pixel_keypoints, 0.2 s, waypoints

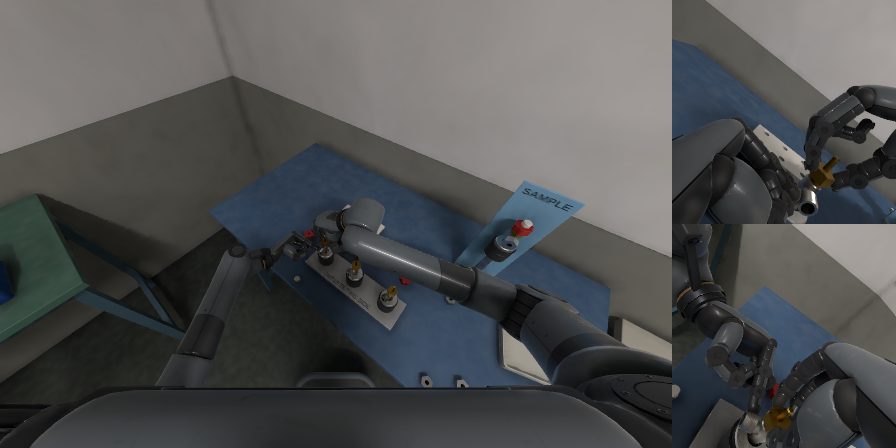R -31 51 684, -6 61 79, -71 -58 40, 15, tips 16 31 123, 25 66 124, 6 61 125, -14 43 56. L -68 80 712, 96 26 12, -13 78 -61, 0, tips 23 -44 81, 24 -48 124, 6 -44 75, -13 -40 67. Base. Head 0 52. Camera 695, 0 -62 -79

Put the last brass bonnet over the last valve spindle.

R490487501491526505487520498t502515495i500493498m500492497r500500500 L441522500t500500499i500500500m500500500r500500500 B500500500
